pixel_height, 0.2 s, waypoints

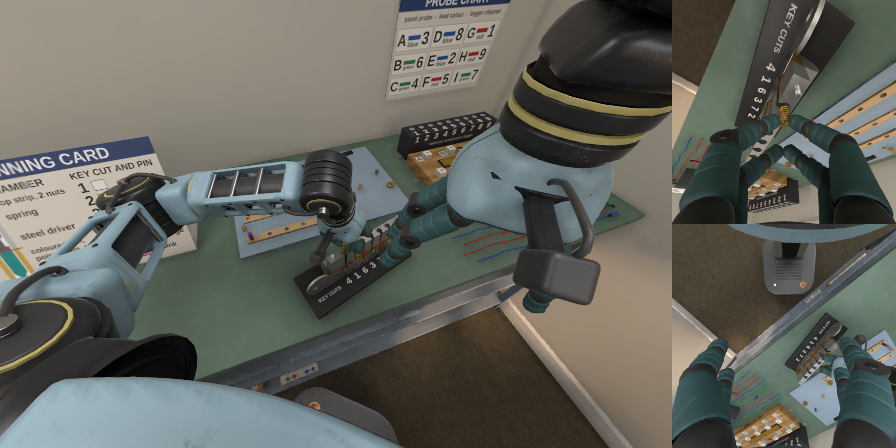R 120 206 123, 0 100 0, -94 0 34, 112, tips 19 -66 131, 19 66 131, -19 66 131, -19 -66 131. L 25 421 310, 17 94 30, -87 0 50, 7, tips 18 12 130, 19 -11 131, -19 -8 129, -19 6 129. Base. Head 20 50. Camera 572, 0 77 64, 100 0 0

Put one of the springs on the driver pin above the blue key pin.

R459261365500500500500 L347239138499500500493t500496499i500508497m500501500r500499499 B500500499
